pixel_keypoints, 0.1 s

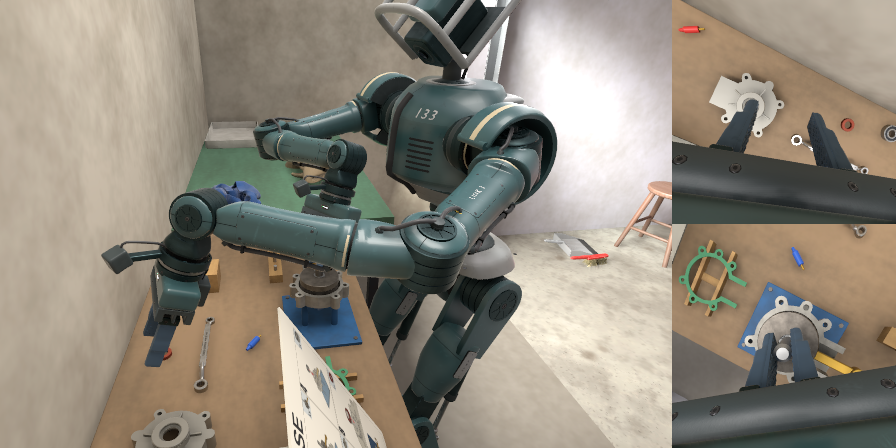R -36 70 859, -28 95 14, -76 -30 58, 16. L -261 169 617, -40 88 25, -40 -42 82, 56. Base. Camera 598, 2 -90 -44

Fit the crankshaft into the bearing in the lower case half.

R497468501491561496471546508 L345565556318641553317689556 B500500500
